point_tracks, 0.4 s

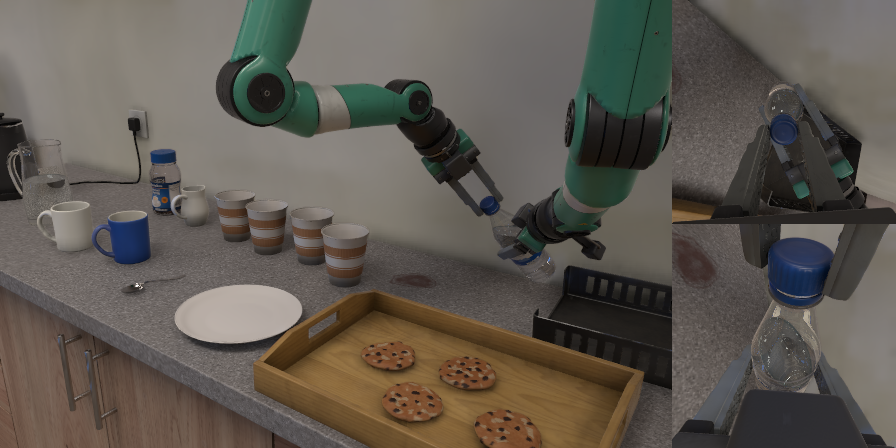R 323 28 1042, -5 20 98, 61 -77 19, 58. L 257 -38 983, 63 60 50, 76 -60 -23, 29. Base. Camera 472, 0 -95 -32
0: (540.0, 225.4, 0.924)
1: (501.8, 255.1, 1.035)
2: (525.3, 221.6, 1.049)
10: (448.3, 154.3, 0.923)
11: (497.3, 191.8, 0.977)
12: (473.5, 209.5, 0.989)
base: (0.000, 0.000, 0.000)

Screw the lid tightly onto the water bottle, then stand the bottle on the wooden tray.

0: (540.2, 225.3, 0.925)
1: (502.4, 254.3, 1.035)
2: (524.3, 222.7, 1.049)
10: (449.2, 155.3, 0.924)
11: (502.1, 189.9, 0.976)
12: (469.9, 213.2, 0.992)
